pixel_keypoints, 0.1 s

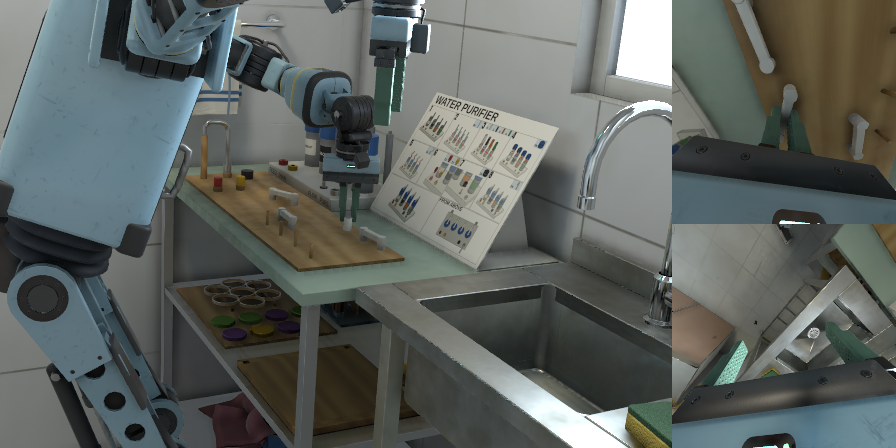R 69 -153 1199, -7 96 28, 19 -27 95, 110. L 25 -18 1831, -6 96 28, -100 -6 1, 11. Base. Camera 543, 6 -96 -28

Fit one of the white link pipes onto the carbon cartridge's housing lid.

R558189500 L516366502507453501517454502 B500500500
